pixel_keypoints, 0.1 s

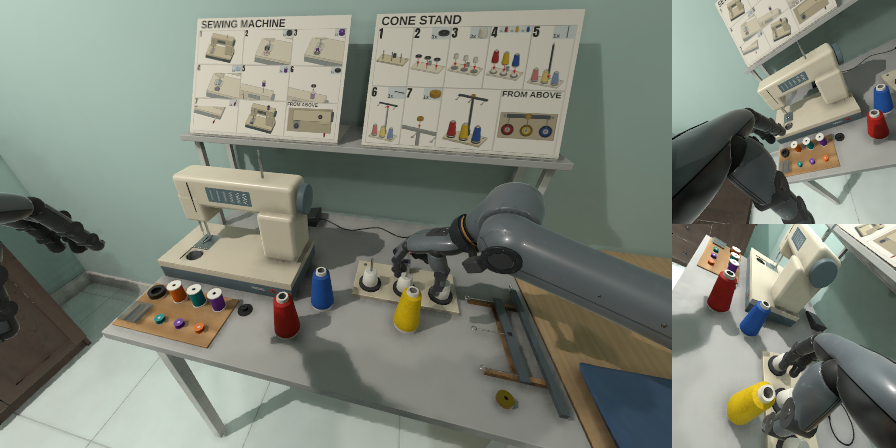R 165 111 528, 2 82 57, -70 -39 59, 62, tips 16 7 124, 27 86 125, 6 86 125, -13 40 67. L -315 59 286, 4 79 61, 13 60 -79, 96, tips 17 13 122, 29 -106 123, 6 -107 125, -18 -107 121. Base. Head -3 34. Camera 528, 0 -83 -56

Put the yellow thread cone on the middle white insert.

R588510495598599491559566496t500500500i500500500m500500500r500500500 L126433501 B500500500
